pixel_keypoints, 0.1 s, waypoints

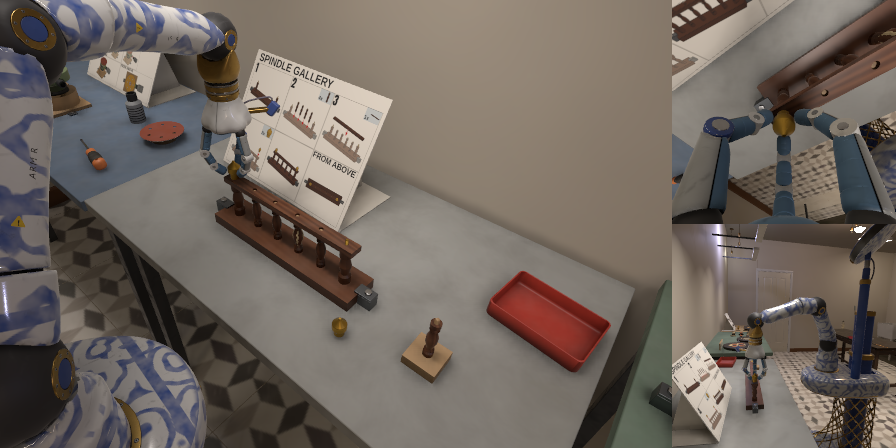R -209 -118 868, -2 77 63, -22 62 -76, 29, tips 0 -23 146, 19 11 147, -19 11 146. Base. Camera 616, 3 -77 -64

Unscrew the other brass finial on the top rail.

R389330500403406496393420504t500504500i495497500m504498500 B500500500
